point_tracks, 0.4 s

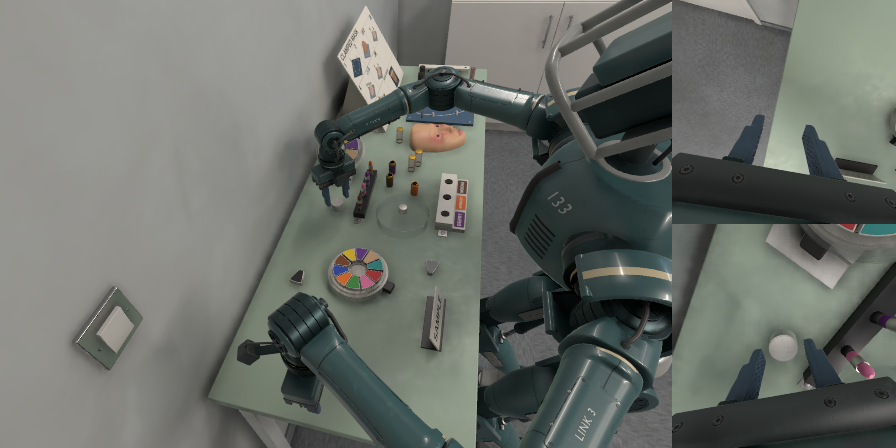R 2 -76 1137, 9 67 74, 86 -42 28, 48. L -27 265 647, 9 68 73, 26 -72 64, 47. Base. Camera 1620, -9 -68 -73
0: (331.7, 163.0, 1.049)
1: (325.2, 201.1, 1.127)
2: (346.0, 191.4, 1.146)
10: (307.6, 354.7, 0.560)
11: (323.8, 367.7, 0.669)
12: (311.7, 409.1, 0.626)
base: (0.000, 0.000, 0.000)

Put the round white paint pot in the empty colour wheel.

0: (332.2, 166.7, 1.057)
1: (325.7, 204.3, 1.136)
2: (346.3, 194.5, 1.155)
10: (307.8, 354.8, 0.560)
11: (324.0, 367.9, 0.669)
12: (311.9, 409.2, 0.626)
